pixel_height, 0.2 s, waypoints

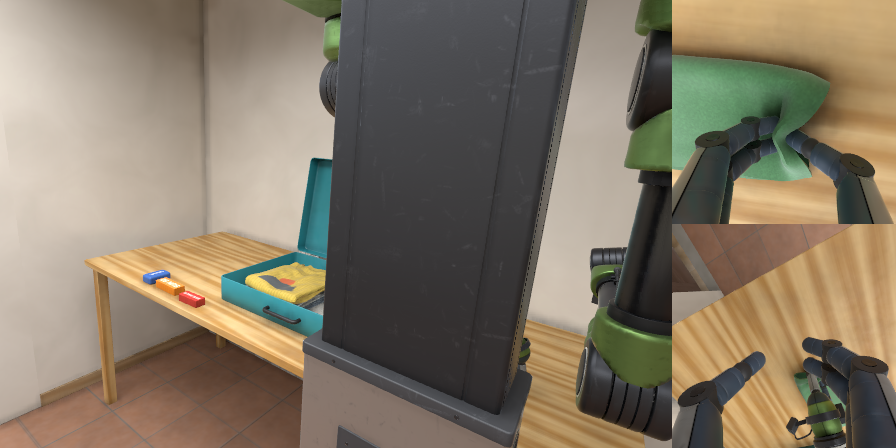R 637 434 773, 5 100 7, -81 8 -57, 38, tips 0 -28 145, 12 27 147, -12 27 147. L 478 619 892, -6 100 4, 83 7 -55, 3, tips 0 10 141, 12 -11 143, -12 -9 142. Base. Camera 636, 1 23 97, 100 -6 0

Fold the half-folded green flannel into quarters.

R604349202500499500499t500500500i500500500m500499500 L497384013500500501497t500479489i500516494m500513495 B500500500
